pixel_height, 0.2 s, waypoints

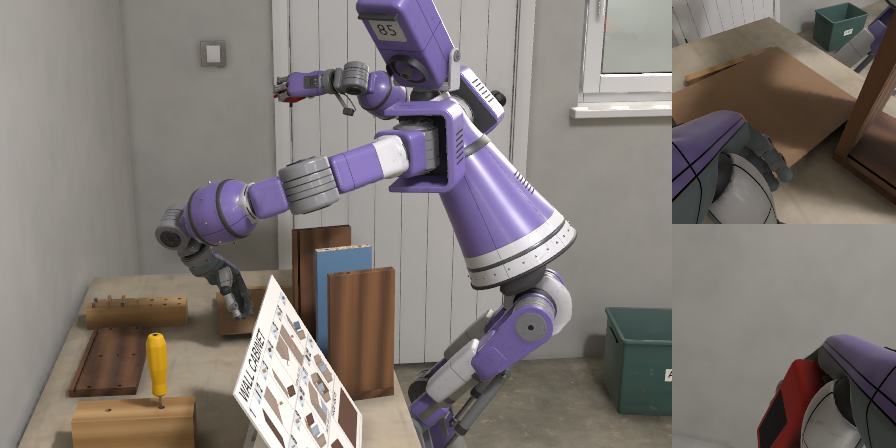R -129 400 2483, -42 34 84, -91 -16 -39, 33, tips -2 22 121, 24 65 124, 6 74 126, -14 67 122. L -194 709 1713, 39 85 -35, -24 -27 -93, 40, tips 15 -19 124, 21 -74 125, 4 -75 125, -12 -74 122. Base. Camera 791, 0 29 96, 100 1 0

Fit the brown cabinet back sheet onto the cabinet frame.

R288095392500500500485t511548480i496477490m500481493r502492498 L241313078500500500499t500500500i500500500m500500500r500500500 B500500500
